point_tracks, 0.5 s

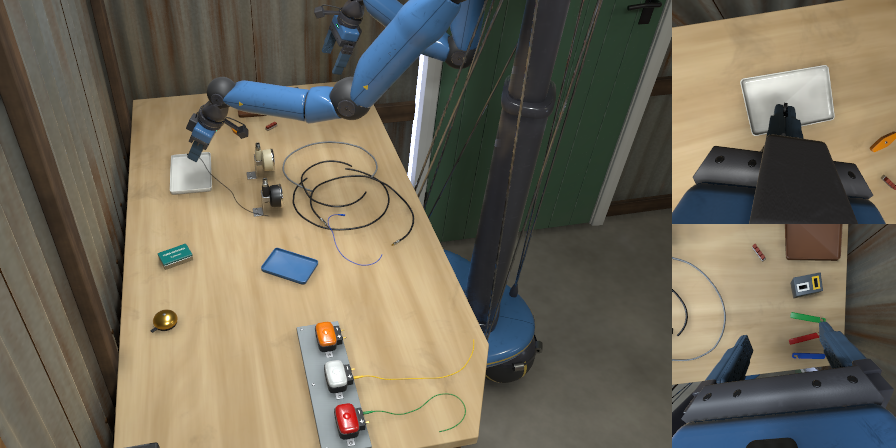R -10 -480 1912, -35 67 66, -30 -75 60, 94. L -374 -184 1733, -45 60 66, 19 -66 72, 4. Base. Camera 1081, 1 -76 -65
0: (346.3, 22.6, 1.833)
1: (337.4, 70.2, 1.878)
2: (325.9, 46.9, 1.946)
10: (208.1, 121.7, 1.653)
11: (195.1, 150.8, 1.742)
12: (192.0, 156.2, 1.724)
base: (0.000, 0.000, 0.000)

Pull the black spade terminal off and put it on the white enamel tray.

0: (346.2, 22.6, 1.833)
1: (337.4, 70.2, 1.878)
2: (325.8, 46.9, 1.946)
10: (206.2, 132.8, 1.686)
11: (193.3, 161.3, 1.773)
12: (190.7, 165.9, 1.758)
